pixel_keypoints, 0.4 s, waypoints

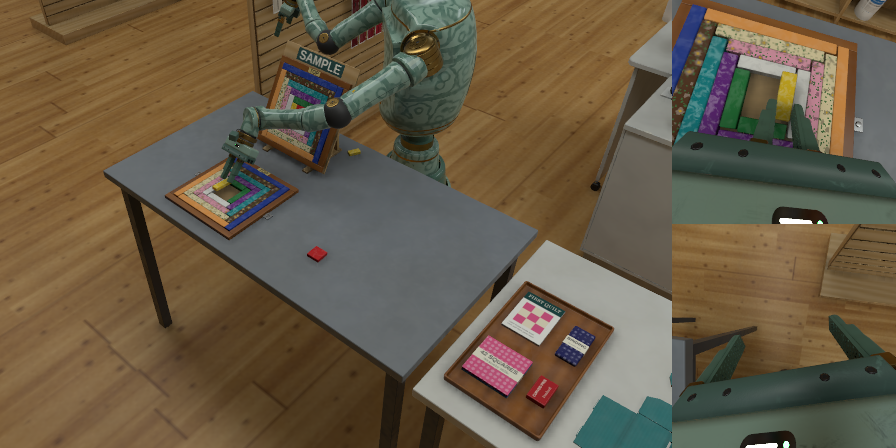R -218 -814 2629, -34 58 74, 36 -65 67, 110. L -350 -151 2053, -45 89 11, -76 -44 48, 20. Base. Camera 1313, 0 -74 -67

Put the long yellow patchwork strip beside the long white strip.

R455169500 L407382503388429502395435504 B500500500
